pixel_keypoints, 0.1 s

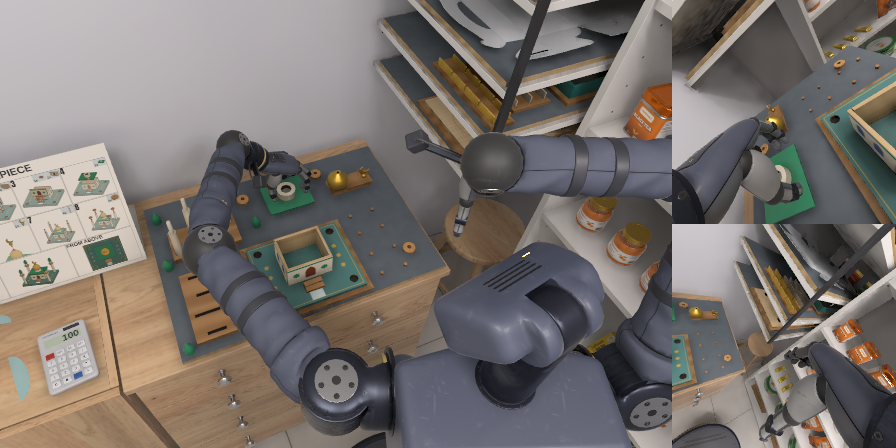R 219 -33 833, -2 61 79, 47 -69 55, 96, tips 15 -12 123, 21 106 124, 4 106 125, -13 107 122, -28 104 102. L -117 -81 1296, 4 60 80, -90 38 -23, 61, tips 15 -9 124, 24 -85 126, 7 -85 125, -10 -40 66, -21 -39 60. Base. Camera 1077, 2 -61 -79

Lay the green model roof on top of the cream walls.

R652389500 L446395513438454510465433515t500500500i500500500m500500500r500500500l500500500 B500500500
